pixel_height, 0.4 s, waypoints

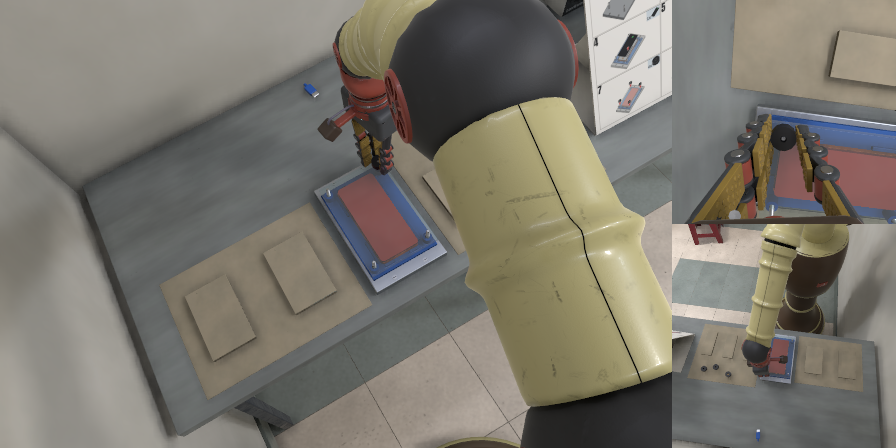R -32 835 519, 0 100 0, 63 0 -77, 24. Base. Camera 900, -12 90 43, 99 13 0

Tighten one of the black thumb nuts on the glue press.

R377158067500596500490 B501500500
